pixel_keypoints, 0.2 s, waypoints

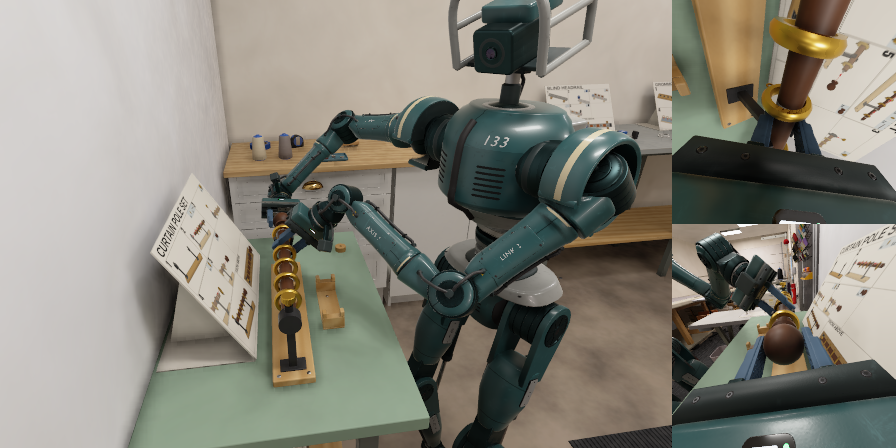R -146 -4 1116, 15 42 -89, -98 -3 -18, 48. L -128 59 992, -71 54 44, -70 -59 -41, 27. Base. Camera 605, -1 -90 -43

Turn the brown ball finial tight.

R444471500457497499435496501 L481495499443532504449538493 B500500500
